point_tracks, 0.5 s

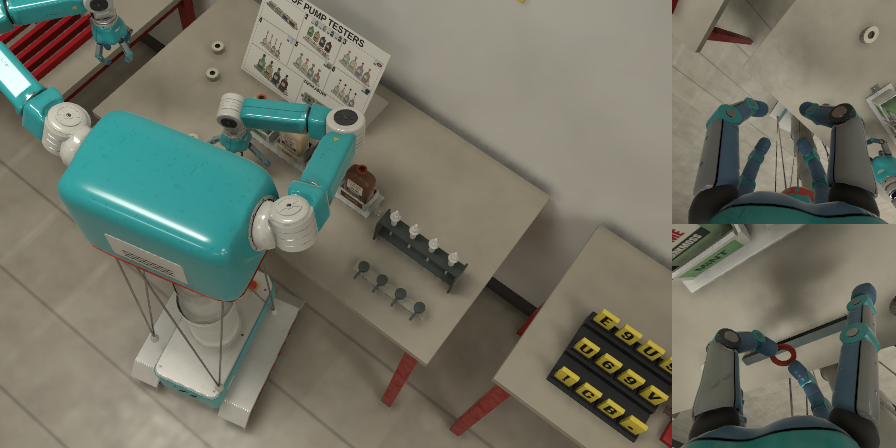R -267 -188 1970, -5 42 91, -31 86 -41, 21, tips 0 -18 111, 86 0 117, 0 16 111, -86 0 116. L -563 -440 1853, -5 43 90, 60 -71 37, 50, tips 0 31 123, 32 0 123, 0 -32 123, -31 0 123. Base. Camera 1796, 4 -42 -91
0: (233.9, 130.6, 1.861)
1: (239.8, 148.0, 1.978)
2: (234.4, 160.1, 1.961)
3: (0.000, -0.018, 0.111)
4: (0.086, 0.000, 0.117)
5: (0.000, 0.016, 0.111)
6: (-0.086, 0.000, 0.116)
10: (105.1, 19.9, 1.745)
11: (125.6, 43.5, 1.866)
12: (106.2, 60.2, 1.840)
13: (0.000, 0.031, 0.123)
14: (0.032, 0.000, 0.123)
15: (0.000, -0.032, 0.123)
16: (-0.031, 0.000, 0.123)
base: (0.000, 0.000, 0.000)

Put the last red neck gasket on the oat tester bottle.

0: (271.1, 97.0, 1.796)
1: (274.1, 119.4, 1.910)
2: (270.7, 127.3, 1.899)
3: (0.000, -0.015, 0.109)
4: (0.087, 0.000, 0.117)
5: (0.000, 0.011, 0.108)
6: (-0.079, 0.000, 0.120)
10: (105.3, 19.9, 1.745)
11: (125.7, 43.4, 1.866)
12: (106.3, 60.2, 1.840)
14: (0.031, 0.000, 0.123)
16: (-0.032, 0.000, 0.123)
